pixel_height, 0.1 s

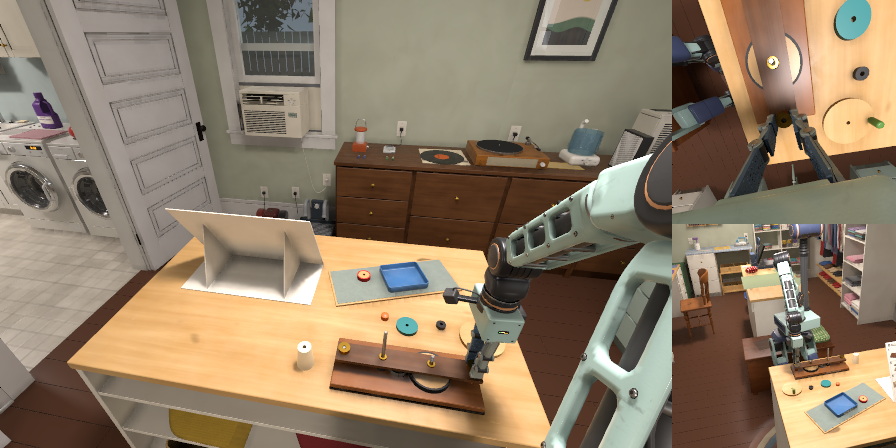R 299 600 416, 0 100 0, 10 0 100, 25. Base. Camera 684, 0 52 85, 100 0 0

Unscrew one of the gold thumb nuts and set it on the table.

R473361084500462501489 B500500500
